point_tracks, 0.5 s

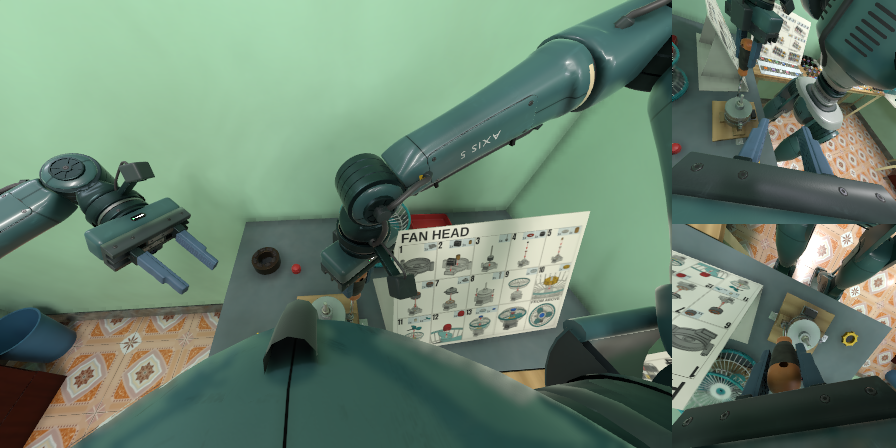R 35 104 397, 0 68 74, -76 48 -44, 33. L -212 73 338, 76 65 5, -38 50 -78, 42. Base. Head -8 48. Camera 1373, 0 -67 -74
0: (360.4, 239.6, 0.308)
1: (365.4, 273.2, 0.408)
2: (343.9, 291.0, 0.385)
10: (130.5, 219.5, 0.332)
11: (175.2, 286.2, 0.314)
12: (211.0, 258.5, 0.362)
base: (0.000, 0.000, 0.000)
head: (-0.141, 0.836)

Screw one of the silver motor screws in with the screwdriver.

0: (359.8, 239.7, 0.308)
1: (352.9, 276.3, 0.404)
2: (357.2, 286.3, 0.391)
10: (130.6, 219.7, 0.332)
11: (175.4, 286.3, 0.314)
12: (211.1, 258.6, 0.363)
